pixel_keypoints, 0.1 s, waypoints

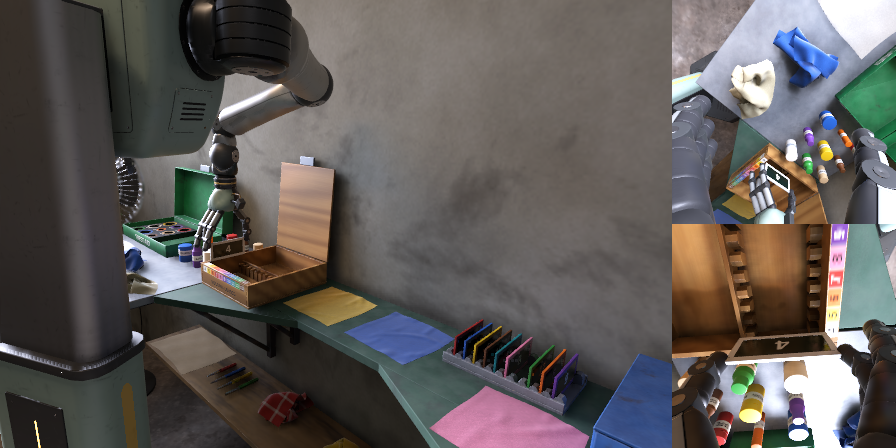R -305 43 1198, -3 97 24, -71 15 -69, 103, tips 0 -63 145, 23 78 145, 0 58 147, -23 78 145. L -605 -147 1177, -2 97 23, 8 -23 97, 126, tips 0 76 145, 23 -74 147, 0 -74 147, -23 -74 147. Base. Camera 454, 2 -97 -24

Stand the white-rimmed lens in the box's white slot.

R390460500408517496374527505t500509502i500500500m500486501r500500500 L276352500295415500264423500 B500499500
